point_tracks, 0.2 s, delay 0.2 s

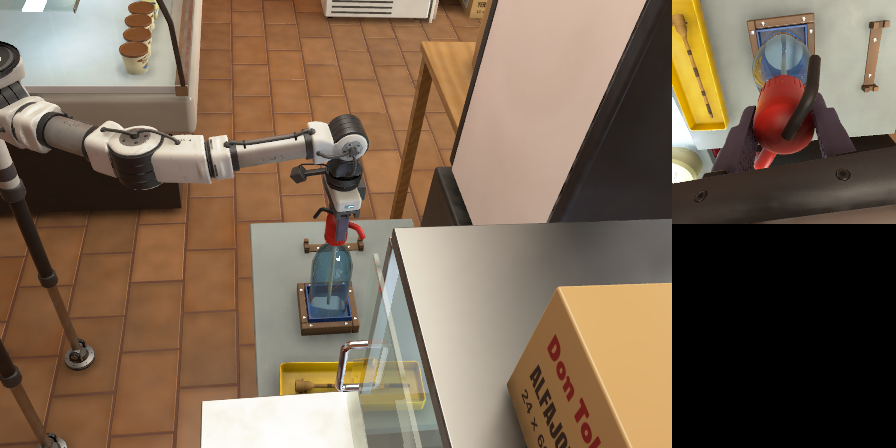R 2 3 1283, -8 70 71, -24 -70 67, 45. Camera 1196, 8 -70 -71
0: (341.5, 180.2, 1.198)
1: (340.1, 236.0, 1.261)
2: (332.3, 213.5, 1.304)

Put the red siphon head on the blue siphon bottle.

0: (341.8, 180.8, 1.199)
1: (327.6, 232.2, 1.267)
2: (344.6, 218.3, 1.299)
